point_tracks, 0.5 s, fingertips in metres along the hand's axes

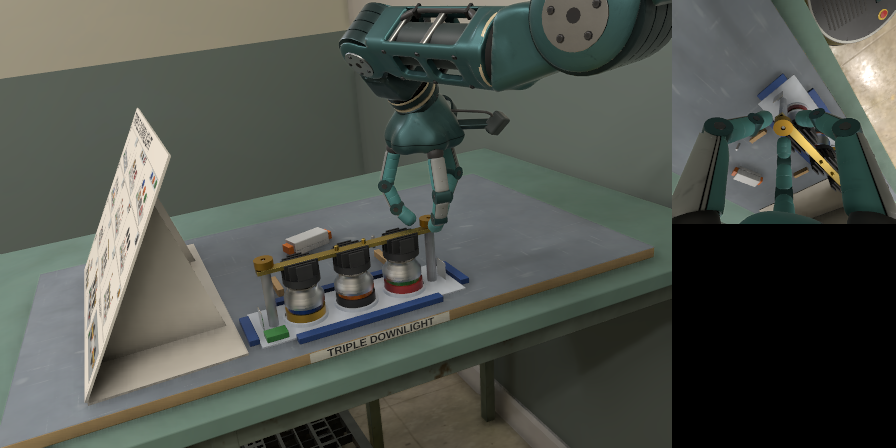R 123 -12 780, 11 93 36, -75 32 -59, 33, tips 0 -25 152, 21 12 152, -21 12 152. Base. Camera 1219, -11 -93 -36
0: (421.9, 124.6, 0.737)
1: (439.8, 207.7, 0.795)
2: (414.0, 219.8, 0.765)
3 thumb: (0.000, -0.025, 0.152)
4 index: (0.021, 0.012, 0.152)
5 middle: (-0.021, 0.012, 0.152)
base: (0.000, 0.000, 0.000)

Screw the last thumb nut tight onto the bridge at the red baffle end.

0: (421.9, 124.6, 0.737)
1: (438.2, 209.1, 0.791)
2: (416.0, 218.3, 0.769)
3 thumb: (0.000, -0.020, 0.152)
4 index: (0.017, 0.010, 0.152)
5 middle: (-0.017, 0.010, 0.152)
